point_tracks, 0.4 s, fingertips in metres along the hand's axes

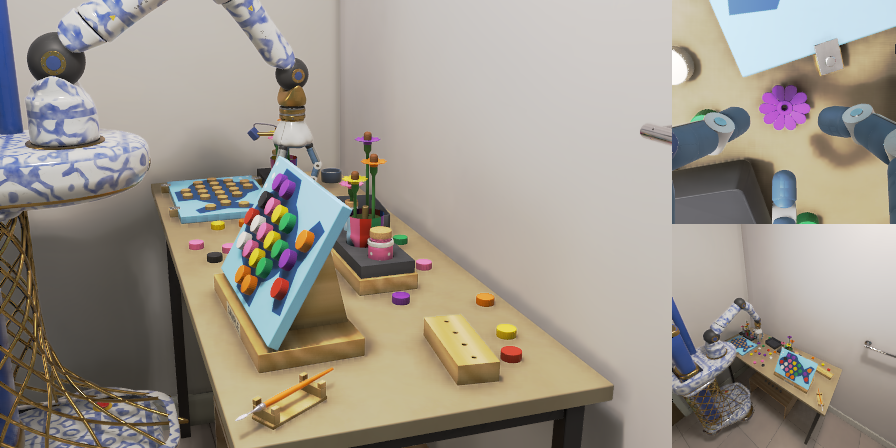R -100 -96 1850, -1 95 30, 52 -25 81, 51, tips 0 -34 146, 29 17 147, -29 17 146. Base. Camera 535, -1 -95 -30
0: (291.5, 131.0, 1.814)
1: (283.2, 185.0, 1.821)
2: (300.6, 178.6, 1.879)
3 thumb: (0.000, -0.034, 0.146)
4 index: (0.029, 0.017, 0.147)
5 middle: (-0.029, 0.017, 0.146)
base: (0.000, 0.000, 0.000)

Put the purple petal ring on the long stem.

0: (291.7, 144.9, 1.823)
1: (283.5, 198.6, 1.830)
2: (300.8, 191.8, 1.888)
5 middle: (-0.030, 0.017, 0.146)
